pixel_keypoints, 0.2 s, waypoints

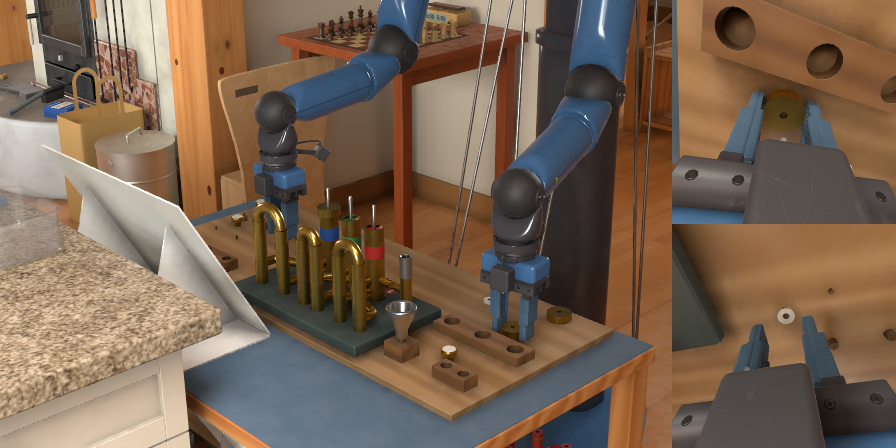R -98 9 2051, 4 93 37, -64 -26 72, 35. L 276 161 1742, 3 93 37, -76 -22 61, 39. Base. Camera 829, -3 -93 -37

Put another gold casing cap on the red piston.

R444419503455517503436505502 L677547500662646498688659502 B500500500
